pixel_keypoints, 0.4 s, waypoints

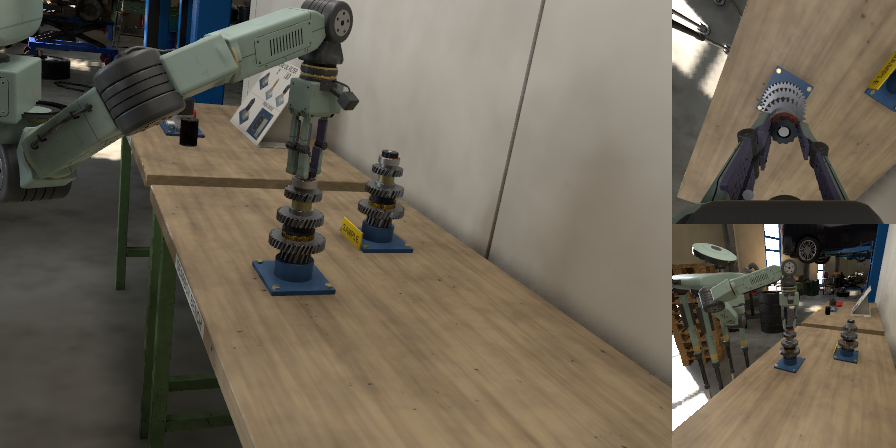R -51 -105 1203, -14 94 30, 64 -15 75, 34. Base. Camera 496, 14 -94 -30

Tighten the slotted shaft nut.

R479308500459407518482413482 B500500500
